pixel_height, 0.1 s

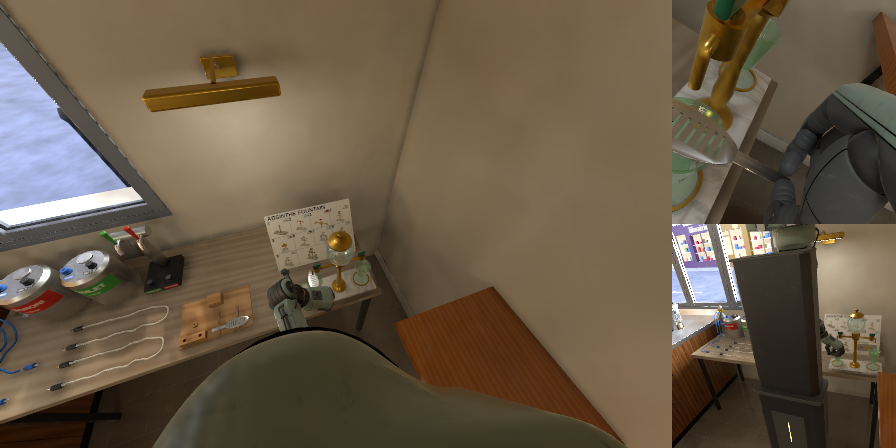R -63 898 337, -5 100 4, 97 4 23, 0, tips 22 43 129, 25 67 131, 8 53 80, -13 50 70. Base. Head -18 50. Camera 1042, 0 77 64, 100 0 0

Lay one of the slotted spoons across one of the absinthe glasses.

R320303138500500500500t500504498i501496498m500500500r500500500 B500500500 E500500
